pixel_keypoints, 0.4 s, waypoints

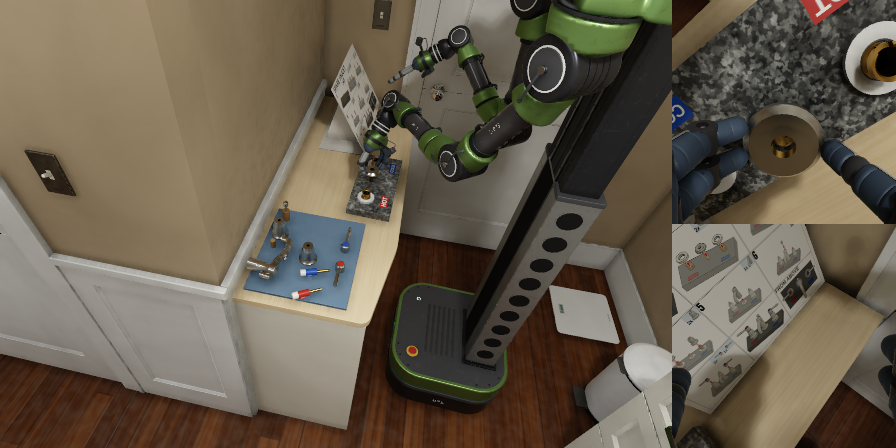R 267 -548 1536, -37 13 92, 85 -34 39, 126, tips 0 -75 146, 12 74 147, -12 74 147. L 128 -196 1455, -3 70 72, -81 40 -43, 50, tips 0 34 145, 12 -33 146, -12 -32 146. Base. Camera 988, 5 -70 -71

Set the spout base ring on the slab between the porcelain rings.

R589254500555285500585273500i500500500m500500500 L538385518528430519540423515t500495499i500504499m500503500 B500500500
